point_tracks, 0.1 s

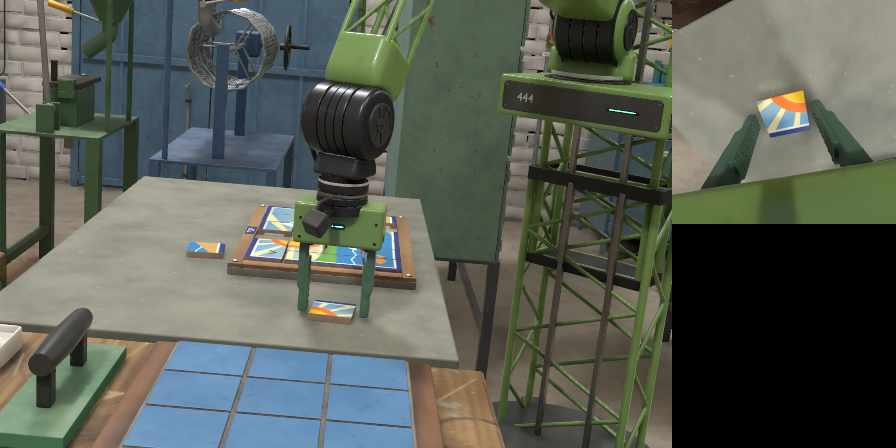R -3 108 1222, -8 97 24, -99 -10 11, 68. Base. Camera 391, 8 -97 -24
0: (339.6, 216.5, 1.193)
1: (366.5, 311.3, 1.217)
2: (298.7, 303.5, 1.226)
base: (0.000, 0.000, 0.000)

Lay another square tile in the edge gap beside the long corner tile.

0: (339.7, 216.6, 1.193)
1: (356.9, 310.2, 1.218)
2: (308.3, 304.6, 1.225)
